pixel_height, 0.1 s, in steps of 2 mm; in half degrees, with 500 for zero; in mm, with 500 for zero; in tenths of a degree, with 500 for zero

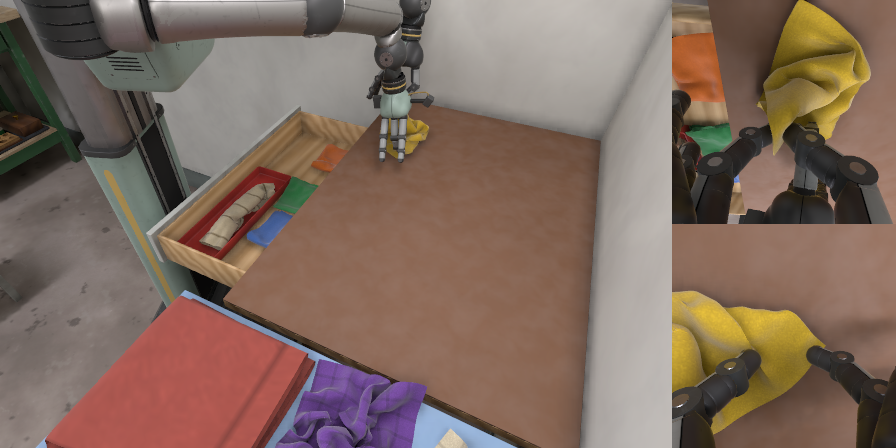R 164 597 929, 18 98 -6, -33 0 -95, 36, tips 0 -28 145, 23 96 135, 0 26 147, -23 103 129. L 166 524 1033, -10 97 -21, 89 0 -45, 0, tips 0 8 146, 23 -78 145, 0 -8 148, -23 -77 145. Base. Camera 1429, -1 70 71, 100 2 0

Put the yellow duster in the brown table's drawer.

R399142413500500500501t500500500i500504496m500501500r500500500 L398097453t500482491i500501500m500527485r500499500 B500500500
